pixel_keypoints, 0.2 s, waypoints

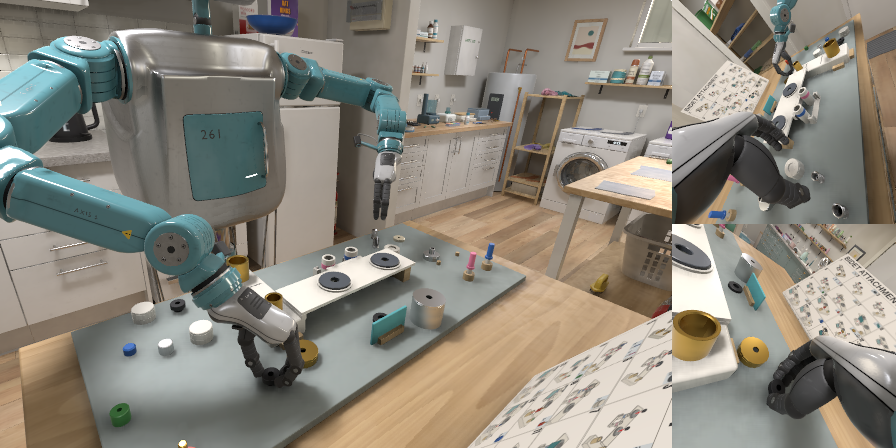R -92 210 524, -2 92 38, 97 11 -22, 20, tips 15 28 124, 24 62 125, 6 63 125. L 108 -39 913, -5 93 37, 8 -37 93, 66, tips 15 -6 125, 24 -87 126, 6 -87 126. Base. Camera 436, 5 -92 -39

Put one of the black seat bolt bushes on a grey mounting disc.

R431605494427710492443715498t500505499i499497499m500497499 L547404500542466504543485496t500500500i500500500m500499500 B500500500
